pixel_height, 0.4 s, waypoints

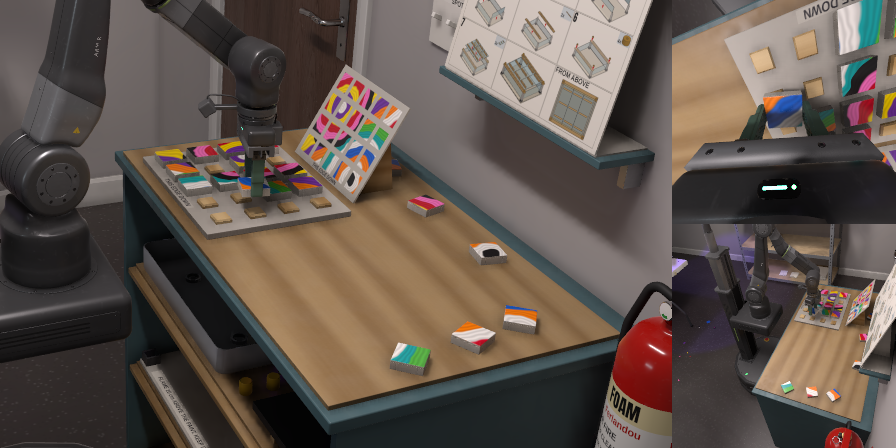R -86 827 1783, 0 100 0, -25 0 97, 49. Base. Camera 905, 3 45 89, 100 -7 0

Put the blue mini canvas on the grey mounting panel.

R241176067500475500491
